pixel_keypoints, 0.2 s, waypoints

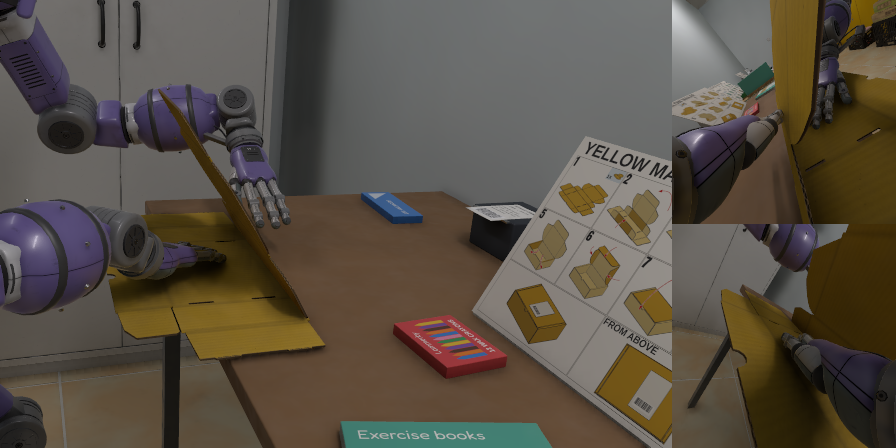R -244 120 1053, 3 83 55, 36 -52 77, 32, tips 56 104 75, 27 144 93, 4 156 98, -18 146 96. L -149 4 1203, -1 99 16, -43 -15 89, 26, tips 51 -105 74, 26 -141 101, 4 -153 102, -17 -145 98. Base. Camera 1172, 8 -95 -31

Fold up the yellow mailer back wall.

R324527506328640505341619495t500500500i500498503m500490512r501490510 L399413499396515501404522497t506502500i500497496r500500500 B500500500
